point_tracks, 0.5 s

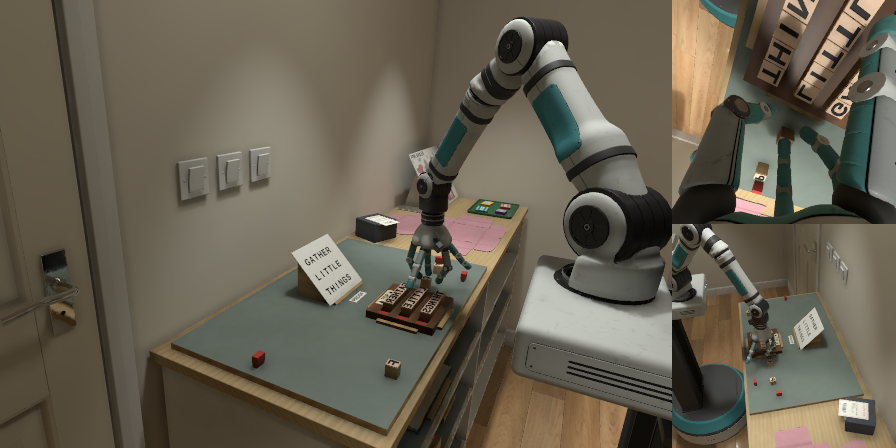R 257 139 1230, 3 95 30, -56 -23 79, 41, tips 0 -29 147, 112 -36 130, 17 23 147, -17 23 147, -108 -36 133. Base. Camera 566, 3 -95 -30
0: (431.1, 232.4, 1.194)
1: (437.9, 278.0, 1.206)
2: (421.5, 270.7, 1.254)
3: (0.000, -0.029, 0.147)
4: (0.112, -0.036, 0.130)
5: (0.017, 0.023, 0.147)
6: (-0.017, 0.023, 0.147)
7: (-0.108, -0.036, 0.133)
base: (0.000, 0.000, 0.000)

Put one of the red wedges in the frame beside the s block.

0: (458.5, 225.9, 1.286)
1: (459.0, 269.4, 1.289)
2: (453.7, 261.7, 1.348)
4: (0.113, -0.037, 0.129)
7: (-0.111, -0.036, 0.131)
